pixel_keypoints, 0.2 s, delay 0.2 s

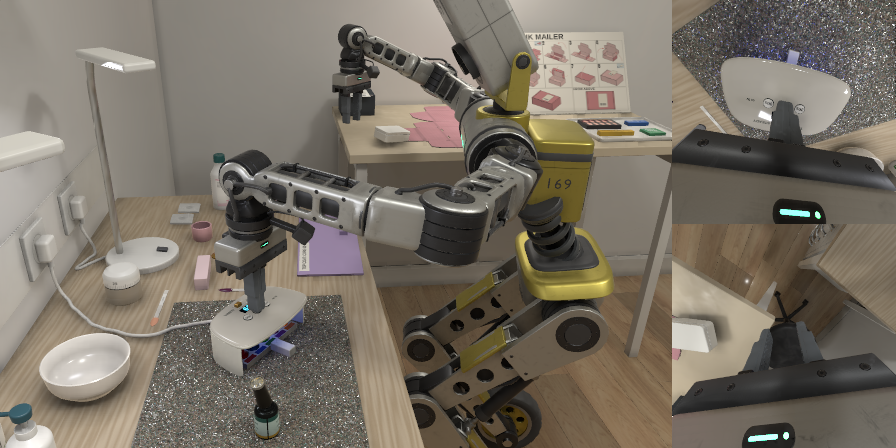R 42 -289 1582, 0 91 41, -62 32 -71, 35. L -124 121 903, 1 91 42, -53 36 -77, 0. Base. Camera 1314, 0 -91 -42

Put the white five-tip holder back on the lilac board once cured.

R515273500 L408481491410593492418584492 B500500500
